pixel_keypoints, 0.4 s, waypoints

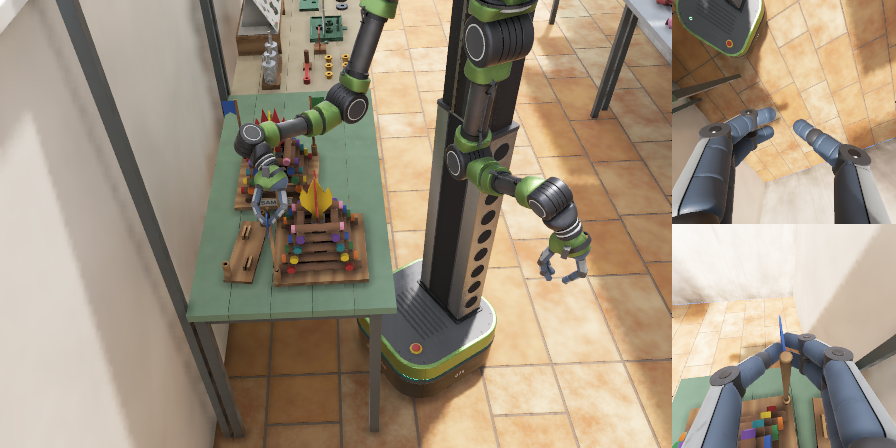R -183 -9 1564, -6 97 -22, -100 -6 1, 0, tips 0 -8 144, 12 5 146, -12 5 146. L 544 126 1429, 4 71 70, 85 35 -39, 20, tips 0 19 145, 12 -17 146, -12 -18 147. Base. Camera 2203, -4 -71 -71

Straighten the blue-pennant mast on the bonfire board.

R435429501t500520489i500484492m500481490 L732525500730581499711570501t500500500i500500500m500500500 B500500500
